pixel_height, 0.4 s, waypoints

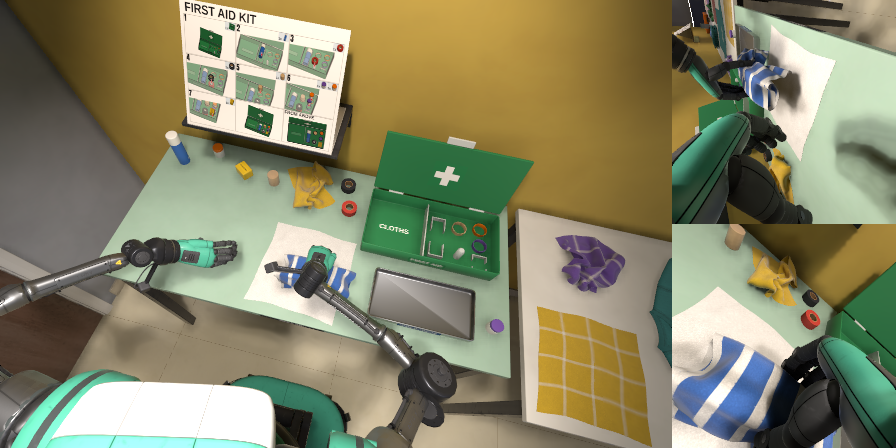R -14 925 362, 0 100 0, 21 0 98, 59, tips 17 -2 124, 21 71 126, 4 71 126, -13 71 122, -28 89 109. L -300 894 408, 16 70 70, -93 -13 34, 83, tips 15 3 125, 21 -96 126, 4 -96 125, -13 -96 122, -28 -96 107. Base. Camera 1019, 5 87 48, 100 -5 0

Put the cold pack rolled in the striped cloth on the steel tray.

R313267096500500500485t500537498i499482495m501486495r500494499l500501500 L214247125500500500499t500500500i500501500m500500500r500500500l500498500 B504468501
